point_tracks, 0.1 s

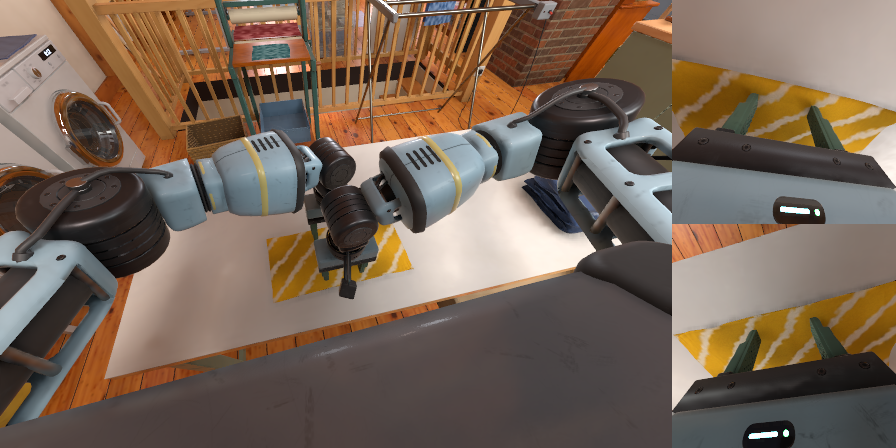R 17 103 521, -1 55 84, -97 19 -13, 70. L -11 19 583, -1 61 79, 97 -19 15, 69. Base. Head -14 55. Camera 1310, 0 -57 -82
0: (345.0, 244.0, 0.421)
1: (362.0, 265.3, 0.527)
2: (322.8, 273.9, 0.516)
10: (329.9, 197.2, 0.488)
11: (347.8, 227.4, 0.590)
12: (312.7, 234.3, 0.576)
base: (0.000, 0.000, 0.000)
head: (-0.245, 0.962)

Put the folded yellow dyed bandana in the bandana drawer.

0: (344.4, 246.4, 0.430)
1: (361.1, 266.8, 0.536)
2: (322.6, 275.2, 0.524)
10: (331.0, 199.3, 0.495)
11: (348.4, 228.9, 0.597)
12: (313.7, 235.7, 0.583)
